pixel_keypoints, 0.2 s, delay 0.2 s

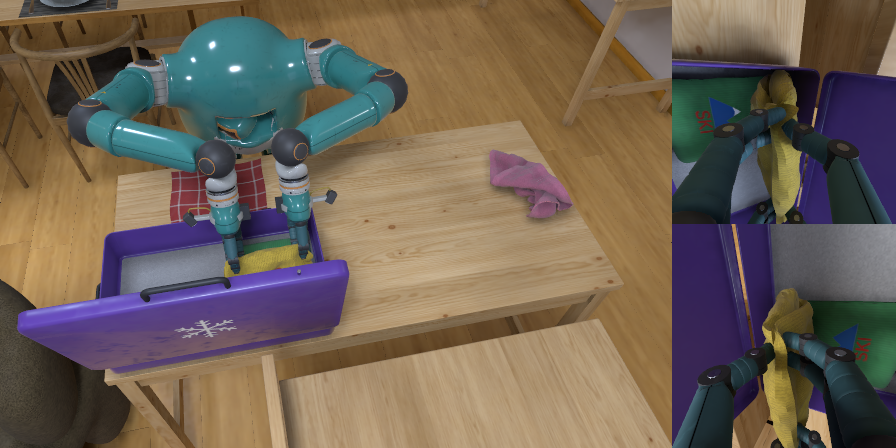R -209 82 1082, 6 86 50, -19 -49 85, 2, tips 0 -14 145, 12 5 146, -12 6 146. L -71 58 1100, 7 87 50, 20 47 -86, 0, tips 0 5 144, 12 -6 148, -12 -15 143. Base. Camera 1097, 1 -61 -79

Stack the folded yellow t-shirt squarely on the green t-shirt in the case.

R390482522400554531399547525t500530483i500476487m500477487 L459464523464538528463530527t500472481i500530484m500511496 B500500500
